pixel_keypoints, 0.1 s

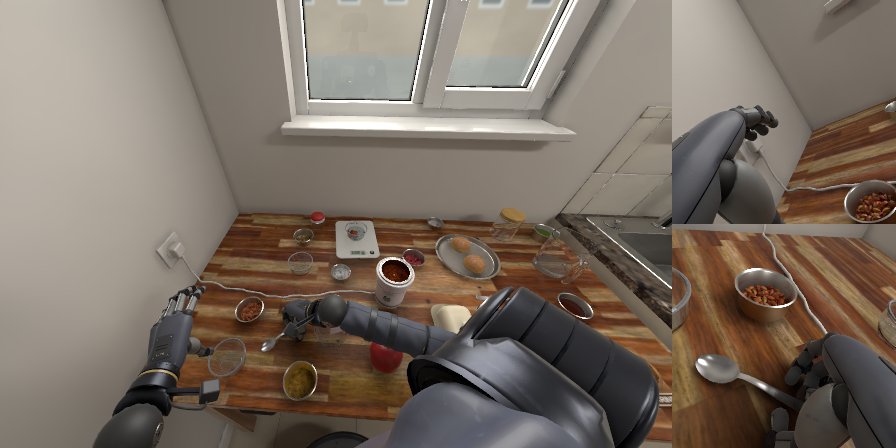R -136 320 675, -27 85 45, -62 -51 59, 14, tips 17 26 106, 17 68 107, 6 43 74, -10 40 66, -22 39 60. L -303 221 521, -2 14 99, 24 96 -13, 96, tips 15 23 117, 21 -117 117, 4 -117 118, -13 -118 115, -27 -112 97. Base. Head -37 41. Camera 682, 0 -75 -66

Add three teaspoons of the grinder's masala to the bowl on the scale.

R462617501458667497450649505t500500500i500500500m500500500l500500500 L333668500t499500500i500499499m500500500r500500500l499498498 B500500500
